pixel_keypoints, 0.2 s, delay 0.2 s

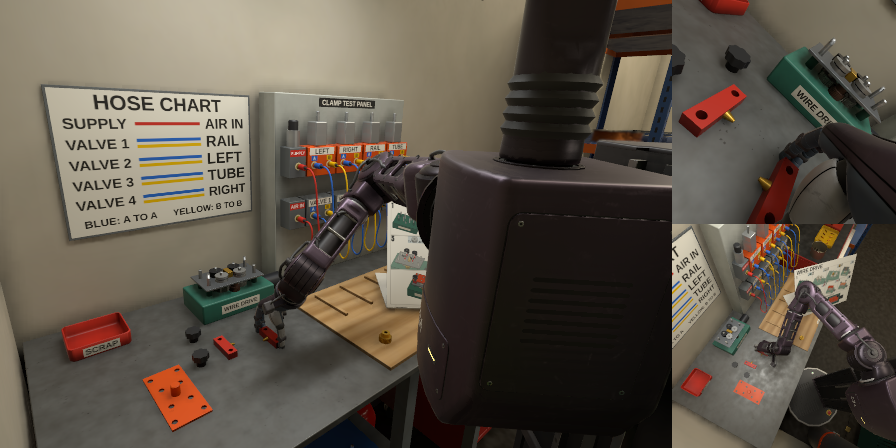R -142 241 824, -4 95 30, -68 -24 69, 67, tips 13 0 104, 20 80 106, 6 79 106, -8 35 47, -18 35 42. Base. Camera 497, 4 -95 -30

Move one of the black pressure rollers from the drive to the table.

R434580495447670491423642498t500495500i500504500m500504500r500499503l500498503 B500500500
